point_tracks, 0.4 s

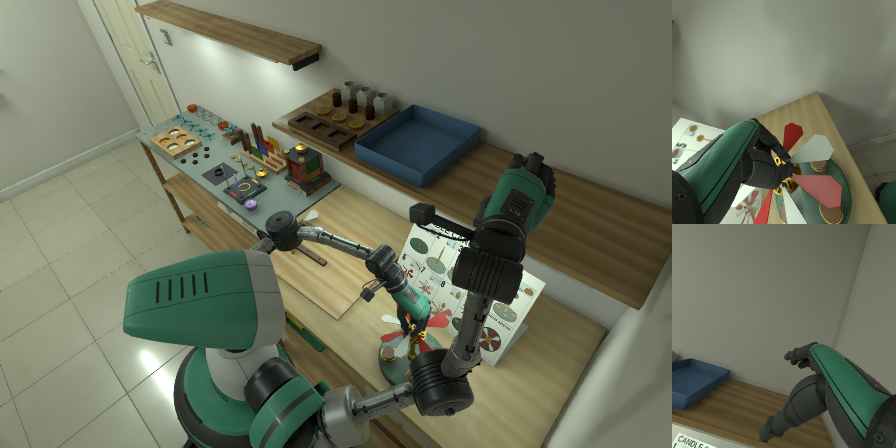R 262 -52 624, 23 -8 97, 51 -84 -19, 96, tips 15 -12 123, 21 106 124, 4 106 125, -13 107 122, -28 104 102. L 197 284 1024, 4 81 58, -84 -29 46, 0, tips 16 -39 124, 17 -53 125, 6 -44 66, -10 -41 59, -22 -40 54. Base. Camera 1133, -9 -71 -70
0: (514.3, 190.8, 0.507)
1: (477.3, 221.0, 0.635)
2: (520.3, 159.3, 0.612)
3: (0.015, -0.012, 0.123)
4: (0.021, 0.106, 0.124)
5: (0.004, 0.106, 0.125)
6: (-0.013, 0.107, 0.122)
7: (-0.028, 0.104, 0.102)
10: (413.6, 299.1, 0.954)
11: (406.5, 329.2, 1.029)
12: (413.5, 332.4, 1.020)
13: (0.016, -0.039, 0.124)
14: (0.017, -0.053, 0.125)
15: (0.006, -0.044, 0.066)
16: (-0.010, -0.041, 0.059)
17: (-0.022, -0.040, 0.054)
base: (0.000, 0.000, 0.000)

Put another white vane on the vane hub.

0: (514.6, 190.5, 0.508)
1: (477.6, 220.8, 0.635)
2: (520.5, 159.1, 0.613)
10: (414.2, 297.7, 0.960)
11: (404.6, 324.5, 1.042)
12: (408.4, 330.4, 1.028)
13: (0.017, -0.044, 0.122)
14: (0.017, -0.048, 0.124)
15: (0.006, -0.044, 0.067)
17: (-0.021, -0.040, 0.054)
